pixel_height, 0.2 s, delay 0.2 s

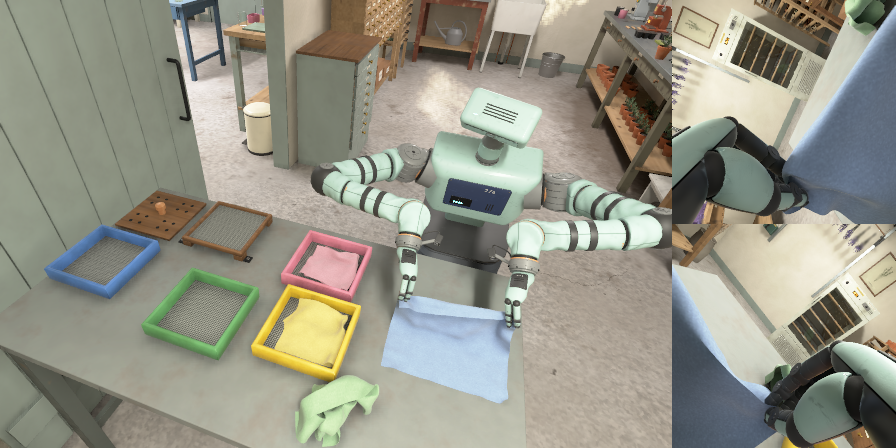R 199 734 632, -9 95 -29, -17 -30 -94, 0, tips 13 36 102, 18 46 105, 4 46 104. L 435 721 551, 13 92 -36, 50 26 83, 0, tips 13 -32 106, 18 -43 106, 3 -39 106. Base. Camera 858, 3 63 77, 100 -4 0

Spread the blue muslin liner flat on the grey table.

R403294100502500500500t501507497i499493497m500500500 L507319111502499500501t501482493i498511495m502505497 B500500500
